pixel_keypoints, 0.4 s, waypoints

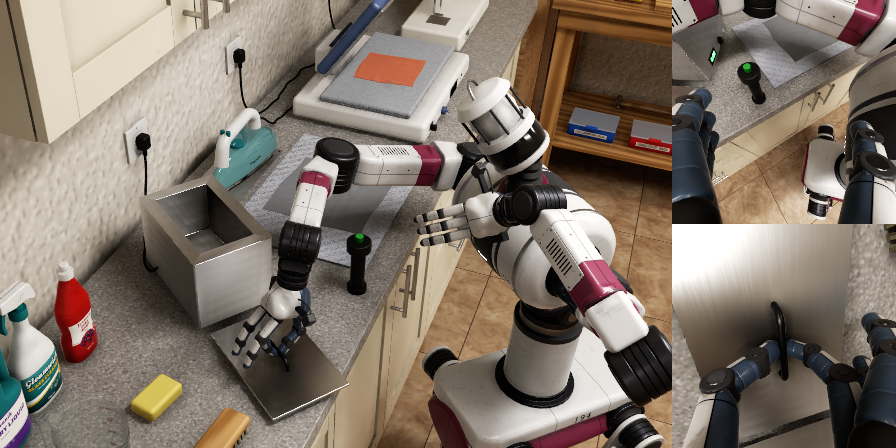R -115 244 1666, -20 90 38, -80 7 -59, 1, tips 0 -12 145, 23 78 145, 0 8 146, -23 78 145. L 229 -6 1651, -50 11 86, 83 -24 51, 126, tips 0 76 145, 23 -74 147, 0 -74 147, -23 -74 147. Camera 1236, 3 -80 -60

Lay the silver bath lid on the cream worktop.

R453613505444691504438693506t500513495i500500500m500479489r500500500 L657482500644480500587508500
